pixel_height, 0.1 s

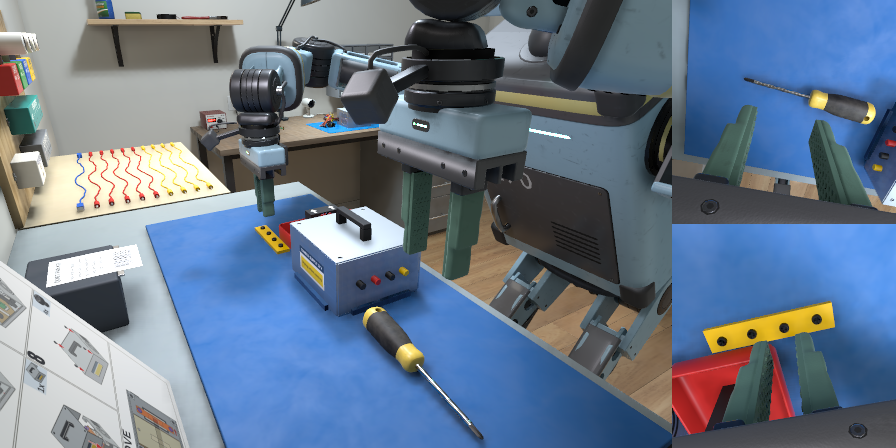R -134 292 744, 0 100 0, -48 0 88, 19. L 81 166 321, 0 100 0, -49 0 87, 40. Base. Camera 365, 0 40 92, 100 1 0

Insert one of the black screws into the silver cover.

R265211064500500500500 L434249199 B500500500
